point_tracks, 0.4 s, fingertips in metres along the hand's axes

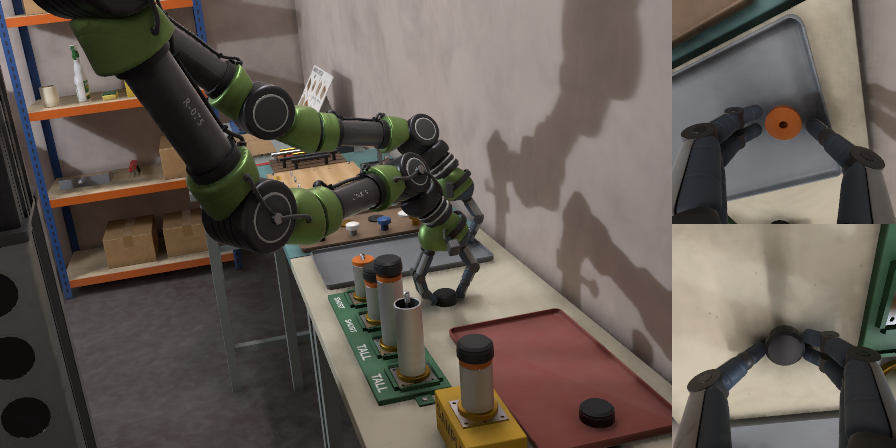R 199 124 1344, 8 94 32, -98 13 -16, 39, tips 0 -29 145, 12 28 147, -12 28 147. L 253 27 1590, 8 94 34, 96 2 -28, 48, tips 0 33 146, 12 -32 146, -12 -32 146. Base. Camera 1439, -10 -94 -33
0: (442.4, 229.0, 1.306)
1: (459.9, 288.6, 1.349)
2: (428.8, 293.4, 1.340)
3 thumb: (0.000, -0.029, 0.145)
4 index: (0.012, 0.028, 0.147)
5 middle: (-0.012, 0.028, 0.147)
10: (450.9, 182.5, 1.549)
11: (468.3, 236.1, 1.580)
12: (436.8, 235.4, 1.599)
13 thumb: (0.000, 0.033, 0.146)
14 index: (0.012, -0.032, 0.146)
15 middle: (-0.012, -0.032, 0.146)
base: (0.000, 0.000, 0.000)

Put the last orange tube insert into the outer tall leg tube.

0: (442.4, 229.0, 1.306)
1: (454.8, 289.4, 1.347)
2: (434.0, 292.6, 1.341)
3 thumb: (0.000, -0.006, 0.137)
4 index: (0.012, 0.010, 0.141)
5 middle: (-0.012, 0.010, 0.142)
10: (450.8, 182.5, 1.549)
11: (468.3, 236.1, 1.580)
12: (436.7, 235.4, 1.599)
13 thumb: (0.000, 0.033, 0.145)
